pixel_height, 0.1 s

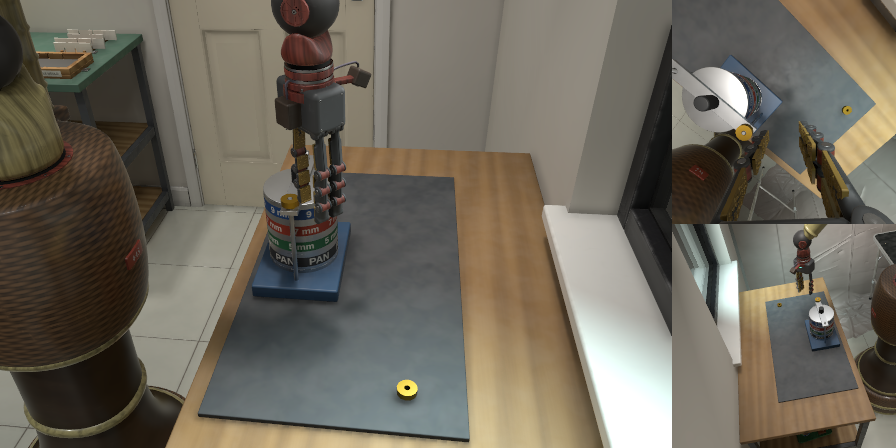R -41 469 750, 0 100 0, 61 0 -79, 48. Base. Camera 709, -1 57 82, 100 3 0

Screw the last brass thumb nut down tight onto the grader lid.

R338222226500453500500
